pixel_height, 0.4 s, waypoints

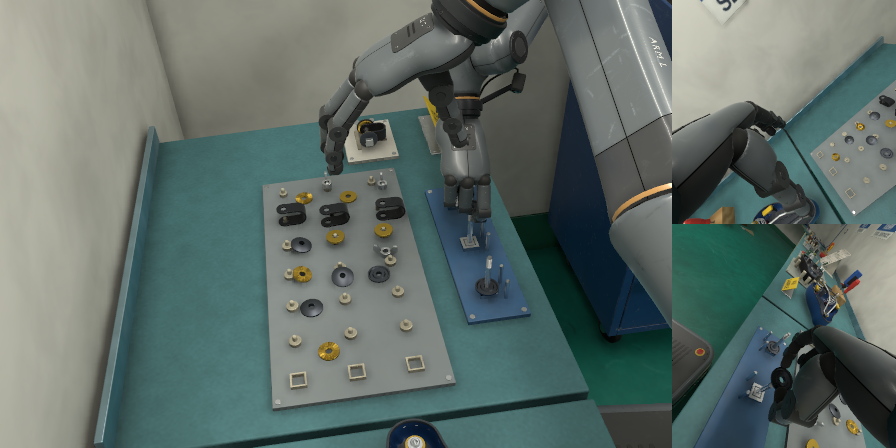R 141 676 775, -3 100 -1, -3 -1 -100, 16, tips 18 23 108, 26 67 109, 6 45 68, -13 41 60. L 27 385 551, 0 100 0, 100 0 -1, 96, tips 17 13 122, 29 -106 123, 6 -107 125, -18 -107 121. Camera 753, -6 66 75, 100 8 0

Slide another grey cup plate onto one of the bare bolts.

R468212072500500500497t500501499i500496499m500500500r500500500 L396139369
